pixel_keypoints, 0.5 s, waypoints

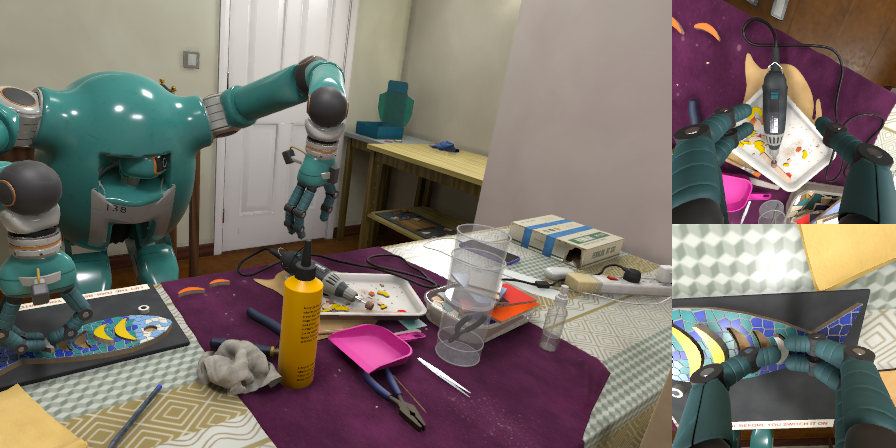R -419 175 686, -10 95 31, -82 10 -57, 3, tips 0 -12 129, 12 8 131, -12 8 131. L -49 -4 949, -15 86 50, 59 -33 74, 69, tips 0 44 145, 12 -43 147, -12 -42 147. Base. Camera 450, 11 -94 -32

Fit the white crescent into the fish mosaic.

R203570502218680500204685504t500499500i500499500m500499500 L482413500489484502459507497t500500500i500500500m500500500 B500500500
